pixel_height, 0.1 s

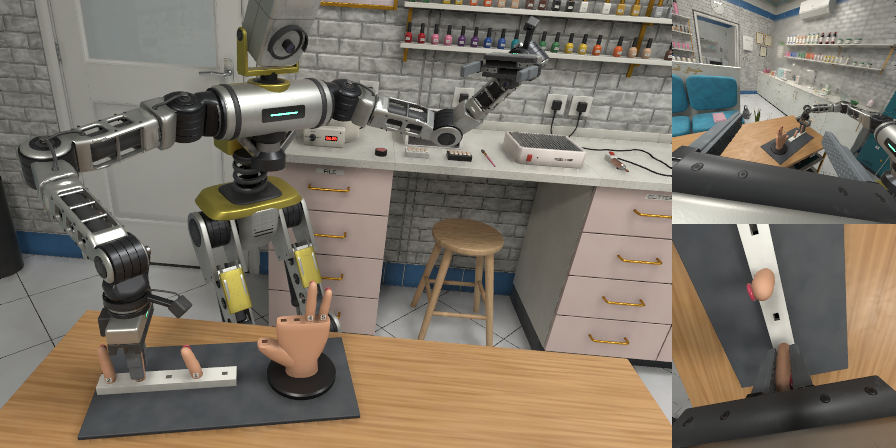R -299 601 632, 0 100 0, 15 0 -99, 17. L 328 153 1034, -64 7 -76, -76 7 65, 110. Base. Camera 651, 3 45 89, 100 -6 0

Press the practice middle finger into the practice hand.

R138365051500500500483 B500500500
